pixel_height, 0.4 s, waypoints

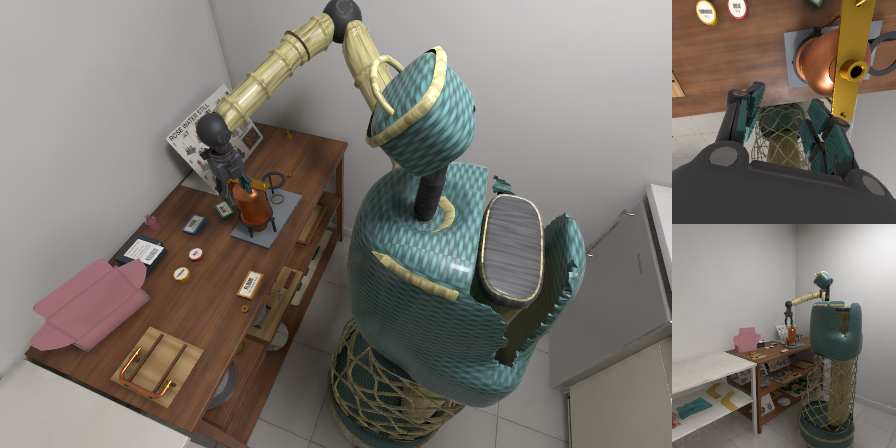R -319 776 748, 1 100 1, 70 -1 71, 58. Base. Camera 1091, -1 78 62, 100 1 0

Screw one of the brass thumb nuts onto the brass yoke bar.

R230240256499547500500 B500500500
